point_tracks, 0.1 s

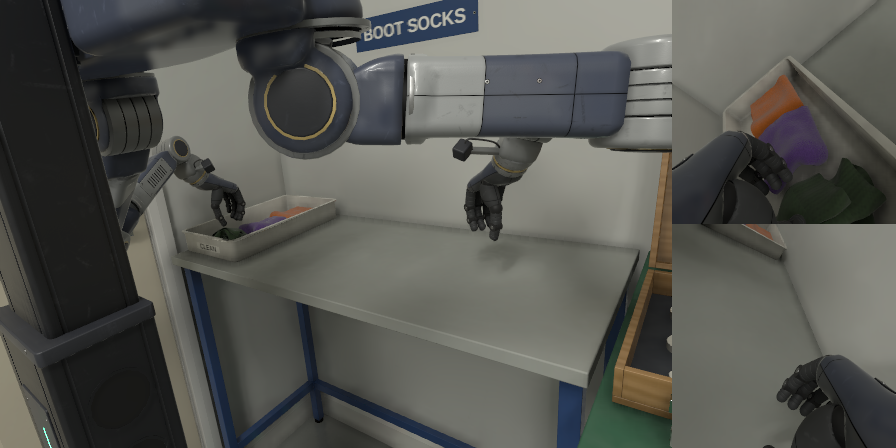R 281 8 835, 11 95 29, -20 -27 94, 45, tips 15 17 124, 21 76 125, 4 77 125, -13 77 122, -28 79 109. L -286 -15 1207, 14 94 31, -64 32 -69, 34, tips 15 -23 124, 21 -71 125, 4 -72 125, -12 -72 122, -28 -74 109. Base. Camera 384, -11 -95 -29
0: (483.3, 164.3, 0.800)
1: (493.1, 232.2, 0.804)
2: (475.2, 222.7, 0.865)
3: (0.015, 0.017, 0.124)
4: (0.021, 0.076, 0.125)
5: (0.004, 0.077, 0.125)
6: (-0.013, 0.077, 0.122)
7: (-0.028, 0.079, 0.109)
10: (220.4, 174.7, 1.170)
11: (221.9, 220.8, 1.188)
12: (237.9, 214.6, 1.225)
13: (0.015, -0.023, 0.124)
14: (0.021, -0.071, 0.125)
15: (0.004, -0.072, 0.125)
16: (-0.012, -0.072, 0.122)
17: (-0.028, -0.074, 0.109)
base: (0.000, 0.000, 0.000)

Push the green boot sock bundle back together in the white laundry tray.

0: (483.4, 164.4, 0.800)
1: (493.2, 232.3, 0.804)
2: (475.3, 222.8, 0.865)
3: (0.015, 0.016, 0.124)
4: (0.021, 0.077, 0.125)
6: (-0.012, 0.077, 0.122)
7: (-0.027, 0.078, 0.109)
10: (221.2, 184.1, 1.179)
11: (222.5, 229.6, 1.197)
12: (238.3, 223.2, 1.235)
15: (0.004, -0.071, 0.125)
